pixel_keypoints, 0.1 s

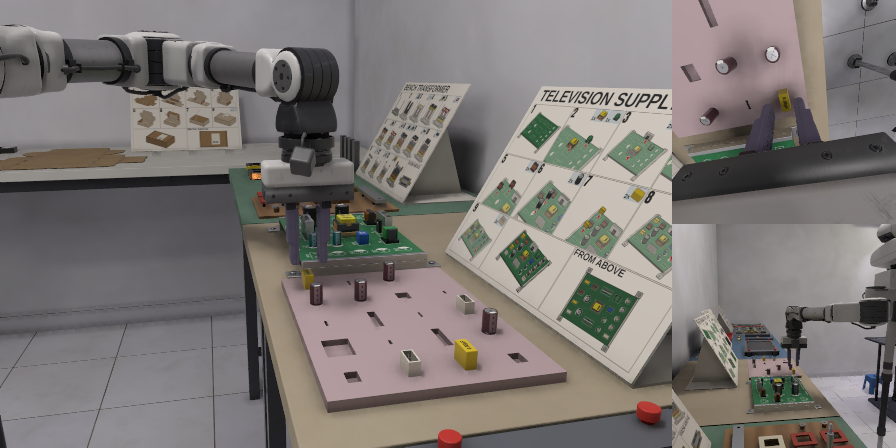R -36 38 734, 0 97 25, -97 6 -22, 25. Base. Camera 279, 0 -97 -25

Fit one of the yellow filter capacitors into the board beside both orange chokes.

R470412502488545502455549502 B500500500
